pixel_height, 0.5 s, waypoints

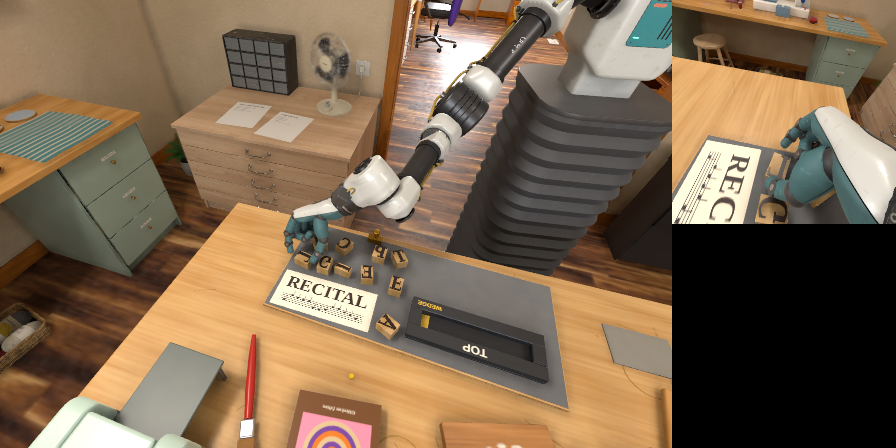R -62 519 436, -22 89 -41, -88 0 47, 26, tips 15 18 124, 15 75 125, 6 44 74, -10 40 66, -21 39 59. Base. Camera 559, 2 70 71, 100 -2 0

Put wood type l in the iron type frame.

R301251040500500500501t500499500i500500500m500500500r500500500l500500500 B500500500
